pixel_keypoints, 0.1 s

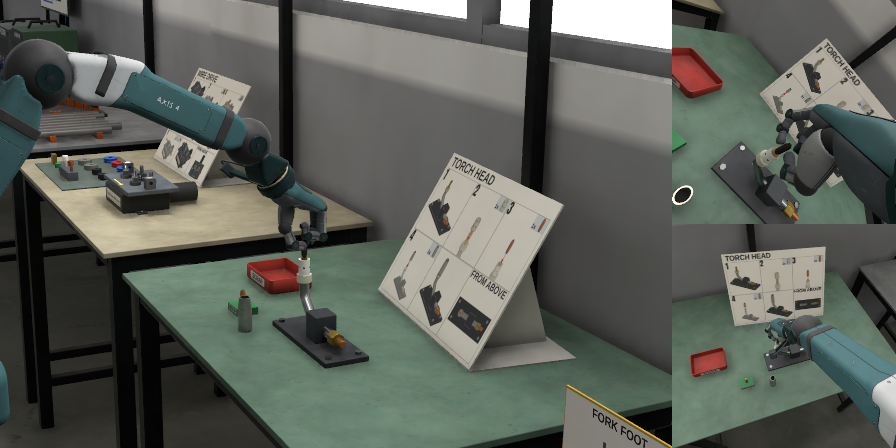R -56 49 1910, -1 96 26, 83 -14 53, 0, tips 8 40 104, 28 58 107, 6 44 69. Camera 693, 1 -97 -26

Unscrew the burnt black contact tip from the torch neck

R466439500461543499472539501t505495500i495505500m500500499
